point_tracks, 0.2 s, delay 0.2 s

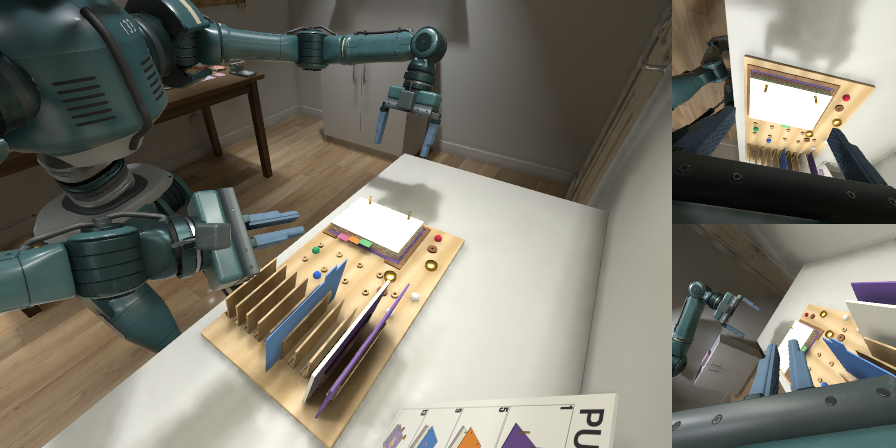R -62 2 441, 77 -16 62, 35 92 -19, 12. L 151 -185 743, -21 91 36, 79 37 -48, 110. Base. Camera 522, -2 -77 -63
0: (201.2, 241.5, 0.367)
1: (286.4, 213.5, 0.444)
2: (294.0, 235.0, 0.438)
10: (415.3, 89.7, 0.700)
11: (425.6, 151.4, 0.712)
12: (376.0, 137.2, 0.774)
base: (0.000, 0.000, 0.000)

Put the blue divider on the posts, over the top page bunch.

0: (158.2, 322.2, 0.286)
1: (252.6, 272.9, 0.388)
2: (266.9, 294.4, 0.378)
10: (415.3, 89.5, 0.700)
11: (425.6, 151.2, 0.712)
12: (376.0, 137.0, 0.774)
